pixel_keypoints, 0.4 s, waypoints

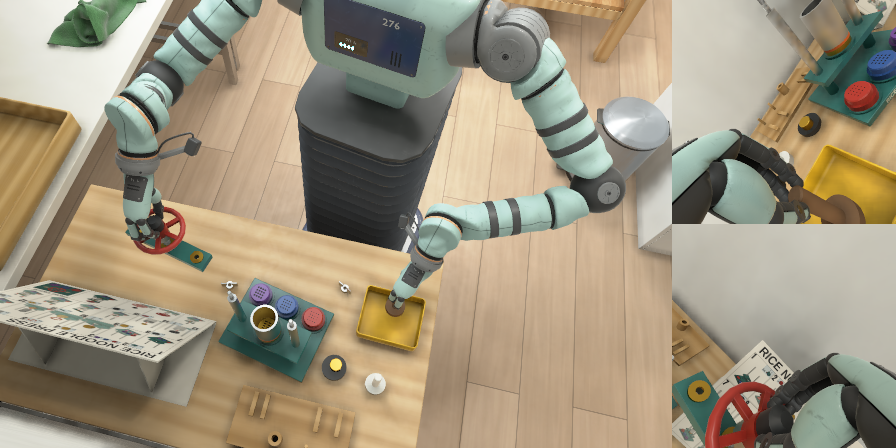R -312 2 879, -1 45 89, -25 86 -44, 20, tips 13 20 104, 20 52 106, 5 53 105. L 136 153 1086, -2 46 89, 53 -75 40, 7, tips 13 -27 105, 21 -48 106, 5 -44 105. Base. Camera 1164, 1 -45 -89

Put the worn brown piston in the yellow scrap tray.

R295445497322490494316509501t502520494i499489496m500490495 L570580533563607527559618529t503486496i497512495m500502499 B500500500
